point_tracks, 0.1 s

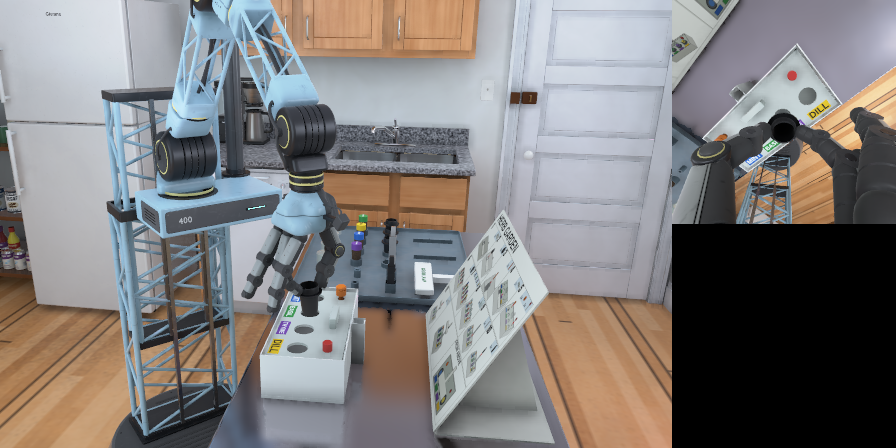R -50 104 1065, 0 94 33, -78 21 -59, 31, tips 0 -28 176, 30 95 176, 0 26 178, -30 108 170. Camera 1538, 1 -95 -31
0: (306.2, 217.7, 1.025)
1: (318.6, 276.1, 1.080)
2: (296.1, 283.5, 1.050)
3: (0.000, -0.028, 0.176)
4: (0.030, 0.095, 0.176)
5: (0.000, 0.026, 0.178)
6: (-0.030, 0.108, 0.170)

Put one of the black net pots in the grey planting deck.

0: (296.7, 238.1, 0.996)
1: (306.8, 298.6, 1.046)
2: (290.3, 304.3, 1.025)
3: (0.000, -0.019, 0.173)
5: (0.000, 0.011, 0.173)
6: (-0.030, 0.109, 0.170)
